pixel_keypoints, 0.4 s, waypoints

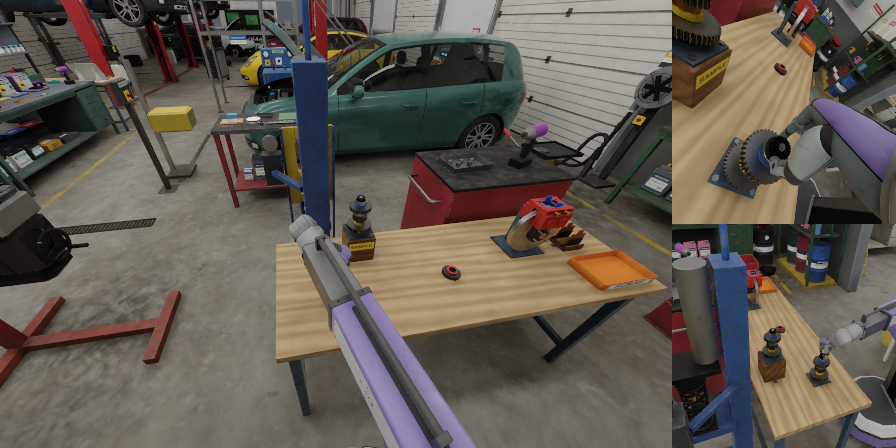R 14 154 886, 0 77 63, 100 -4 6, 12, tips 15 25 122, 15 71 123, 7 33 70, -8 29 65, -17 31 56. Camera 861, 0 -78 -63

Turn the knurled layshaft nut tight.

R503527498499569484506558512t500495500i499504500m500500505r500501505l500500505
